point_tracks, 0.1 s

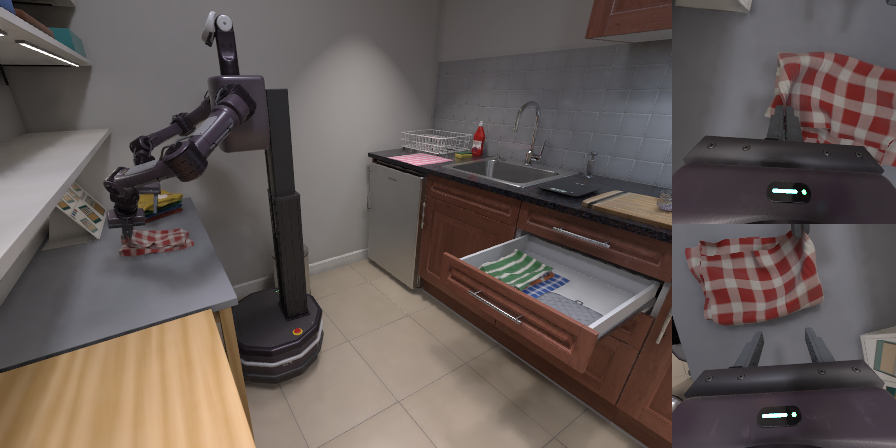R -805 -56 1365, 5 100 -5, -93 2 -37, 60. L -784 41 1212, -38 65 66, 81 -11 58, 3. Base. Camera 1356, -2 -92 -39
0: (144.3, 181.7, 1.371)
1: (155.5, 209.7, 1.380)
2: (133.9, 209.9, 1.351)
10: (125.2, 212.6, 1.133)
11: (130.1, 233.6, 1.219)
12: (122.9, 234.4, 1.206)
base: (0.000, 0.000, 0.000)

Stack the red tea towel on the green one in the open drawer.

0: (144.4, 181.7, 1.371)
1: (155.5, 209.7, 1.380)
2: (133.9, 209.9, 1.351)
10: (123.1, 214.4, 1.129)
11: (129.4, 234.9, 1.217)
12: (121.4, 235.6, 1.203)
